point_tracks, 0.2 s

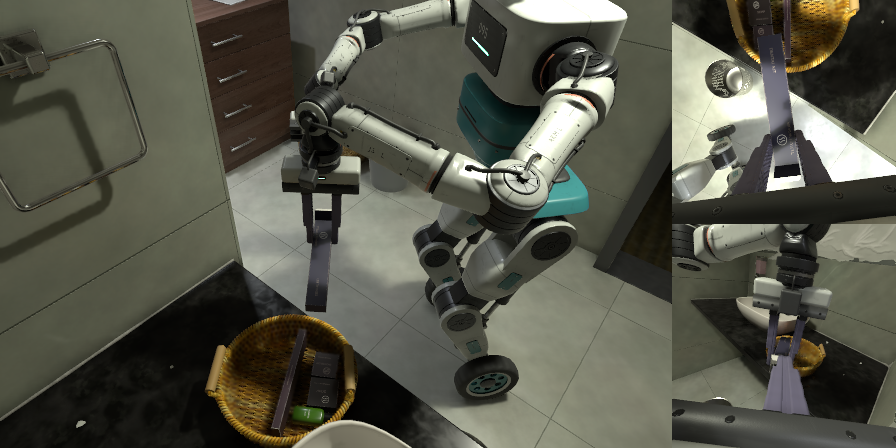R -30 -84 890, 1 86 -52, -100 0 -3, 0. L -25 21 862, -1 74 67, -100 -4 3, 35. Camera 746, 0 -75 -66
0: (320.1, 133.3, 0.952)
1: (324.9, 179.8, 0.890)
2: (314.6, 179.7, 0.890)
10: (320.7, 183.6, 0.781)
11: (307.2, 233.7, 0.863)
12: (336.2, 234.8, 0.861)

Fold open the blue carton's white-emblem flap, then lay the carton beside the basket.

0: (320.0, 133.3, 0.952)
1: (324.8, 179.8, 0.890)
2: (314.5, 179.7, 0.890)
10: (307.1, 191.7, 0.785)
11: (294.8, 240.8, 0.866)
12: (321.5, 244.8, 0.860)
